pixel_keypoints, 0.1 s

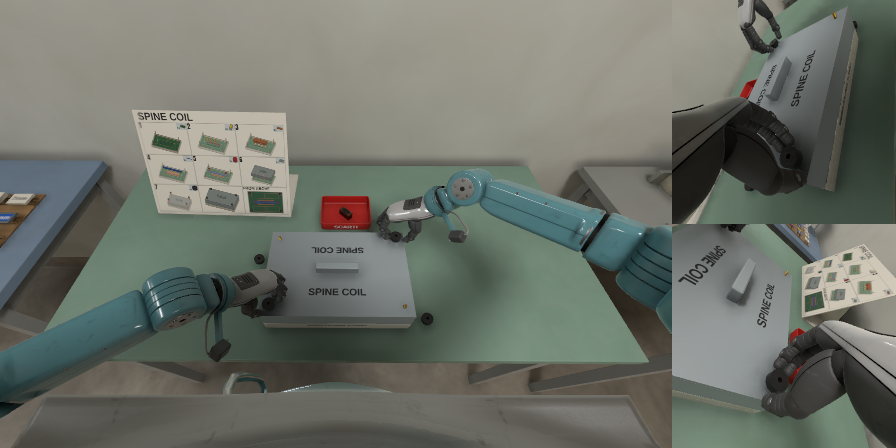R 153 30 680, 1 60 80, -94 -27 21, 34, tips 15 22 125, 24 71 126, 6 72 125. L -146 170 575, -1 61 80, -68 58 -45, 34, tips 15 -22 125, 24 -71 125, 6 -72 126. Base. Head 0 53. Camera 667, 0 -60 -80

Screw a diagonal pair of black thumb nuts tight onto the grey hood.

R569469499568514510550516490t500499500i500500500m500500500 L418579498426632497436601502t500501500i500499500m500500500 B500500500
